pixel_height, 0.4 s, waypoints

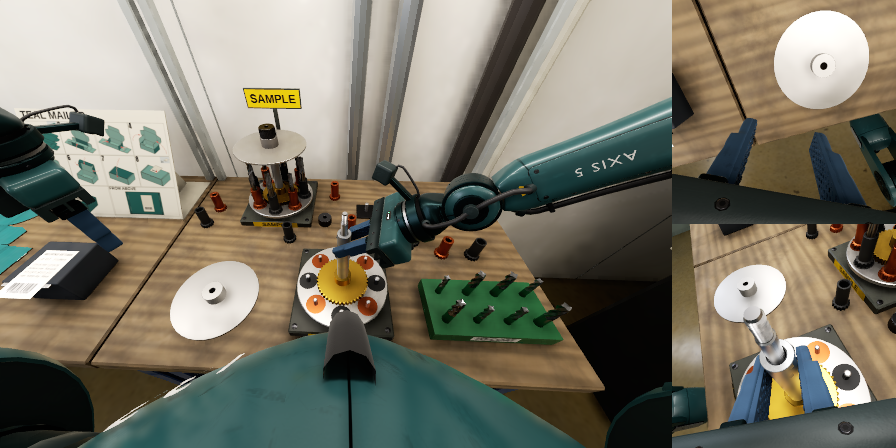R 12 316 253, -75 63 18, 23 0 97, 23. L -358 255 225, 0 100 0, 85 0 -53, 50. Base. Camera 487, 0 72 69, 100 0 0

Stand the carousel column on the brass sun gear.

R342243172500500500517 L099233232 B500500500
